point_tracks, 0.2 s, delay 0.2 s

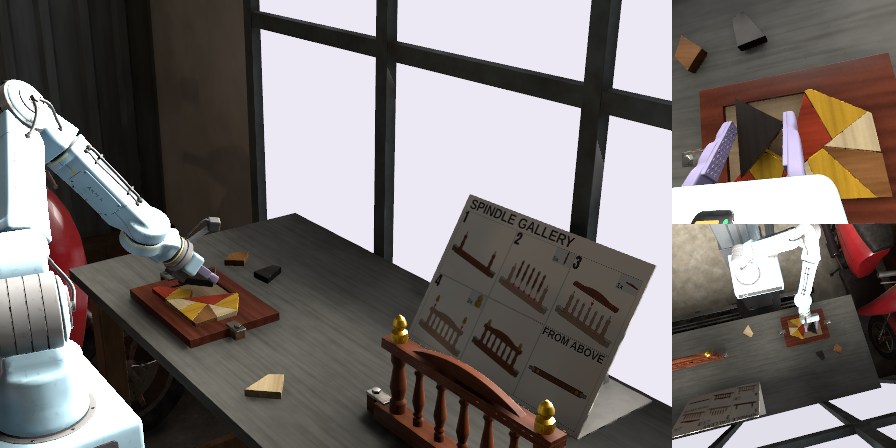R -258 109 1866, 58 50 65, 60 29 -75, 55. Base. Camera 842, -1 -93 -36
0: (169.9, 248.2, 1.788)
1: (201.5, 270.0, 1.894)
2: (219.4, 282.0, 1.837)
base: (0.000, 0.000, 0.000)

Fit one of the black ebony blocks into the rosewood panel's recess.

0: (155.1, 249.3, 1.807)
1: (189.6, 269.4, 1.911)
2: (205.2, 280.4, 1.859)
